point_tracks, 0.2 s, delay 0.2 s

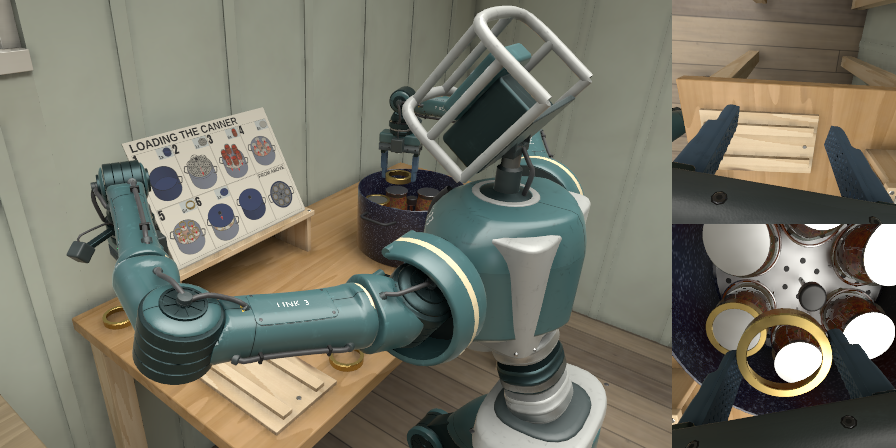R 175 -137 1479, 0 90 44, 93 16 -33, 72. L -309 127 861, -1 89 45, -65 -35 67, 74. Base. Camera 765, 1 -89 -45
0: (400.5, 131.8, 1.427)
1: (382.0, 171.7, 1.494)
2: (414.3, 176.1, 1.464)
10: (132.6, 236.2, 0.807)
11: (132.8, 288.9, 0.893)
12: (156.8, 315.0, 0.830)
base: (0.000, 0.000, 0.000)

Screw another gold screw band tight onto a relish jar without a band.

0: (399.4, 127.7, 1.510)
1: (383.7, 168.1, 1.560)
2: (410.8, 166.7, 1.569)
10: (132.5, 236.0, 0.807)
11: (132.8, 288.8, 0.893)
12: (156.7, 314.9, 0.830)
